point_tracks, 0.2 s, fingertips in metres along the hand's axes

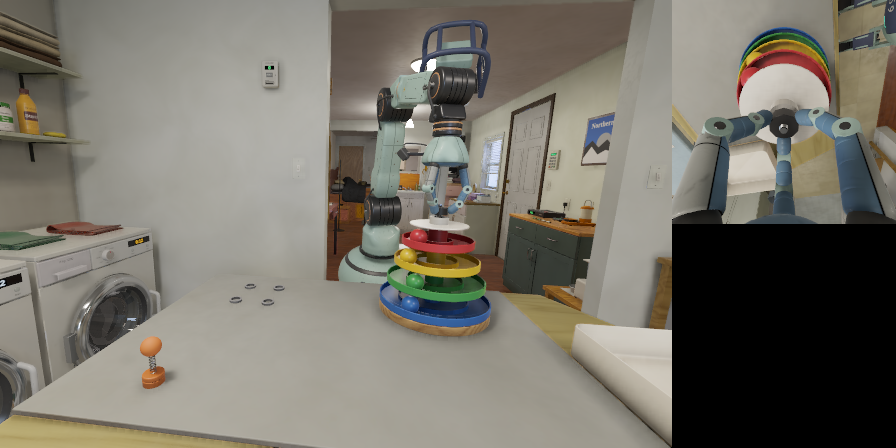R 233 -38 664, -2 99 16, 77 -9 63, 29, tips 0 -23 146, 21 11 146, -18 10 146. Base. Camera 321, 2 -99 -17
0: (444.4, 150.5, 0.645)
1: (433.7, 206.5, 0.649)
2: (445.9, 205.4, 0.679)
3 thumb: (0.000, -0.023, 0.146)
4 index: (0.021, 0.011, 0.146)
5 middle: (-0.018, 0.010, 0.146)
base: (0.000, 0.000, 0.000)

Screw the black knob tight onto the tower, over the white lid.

0: (444.4, 150.7, 0.645)
1: (434.5, 206.4, 0.656)
2: (445.2, 206.0, 0.672)
3 thumb: (0.000, -0.010, 0.141)
4 index: (0.006, 0.001, 0.139)
5 middle: (-0.003, 0.001, 0.139)
